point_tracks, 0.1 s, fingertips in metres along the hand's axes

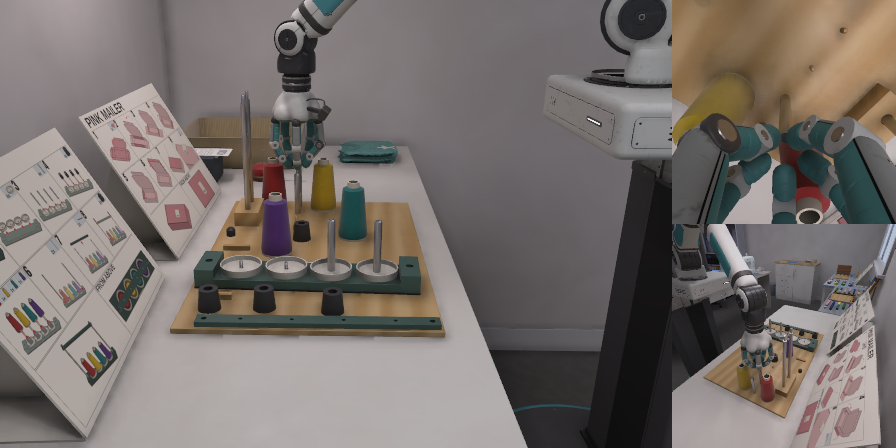R -82 -135 1339, -1 94 35, -96 -11 27, 20, tips 0 -18 146, 16 -6 147, 11 15 146, -10 15 147, -17 -5 147. Base. Camera 471, 1 -94 -35
0: (295.6, 103.5, 1.297)
1: (305.2, 160.7, 1.334)
2: (287.6, 159.2, 1.345)
3 thumb: (0.000, -0.018, 0.146)
4 index: (0.016, -0.006, 0.147)
5 middle: (0.011, 0.015, 0.146)
6 ring: (-0.010, 0.015, 0.147)
7 little: (-0.017, -0.005, 0.147)
base: (0.000, 0.000, 0.000)

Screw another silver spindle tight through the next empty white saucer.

0: (295.6, 105.3, 1.300)
1: (305.1, 162.4, 1.336)
2: (287.7, 160.8, 1.347)
3 thumb: (0.000, -0.017, 0.146)
4 index: (0.017, -0.006, 0.147)
5 middle: (0.011, 0.014, 0.146)
